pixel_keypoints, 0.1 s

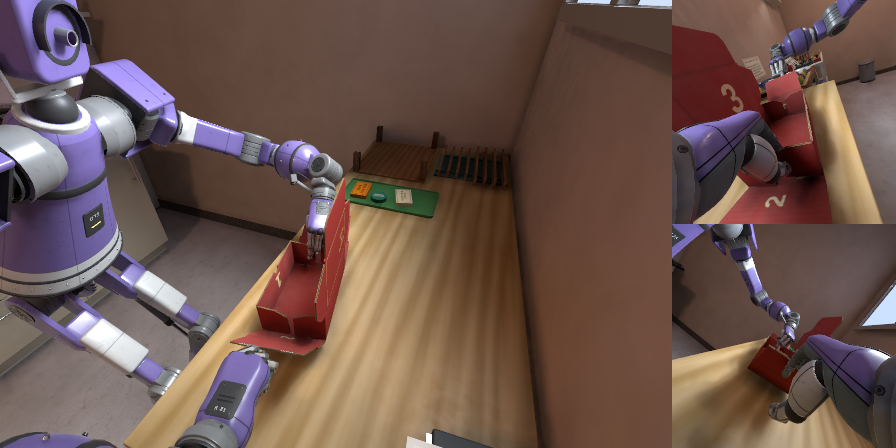R -123 239 467, 11 42 90, 16 -90 40, 27, tips 15 18 124, 15 77 126, 6 43 74, -10 40 66. L -64 75 771, -17 92 36, -11 -38 92, 0, tips 13 -42 123, 17 -53 126, 6 -45 63, -10 -43 54. Base. Camera 1372, -2 -81 -59

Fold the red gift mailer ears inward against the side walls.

R397695556423725543431673545t500497500i500503500m500500500r500500500 L482482509474543509474550510t507472486i506530484m500500500r500500501 B500500500
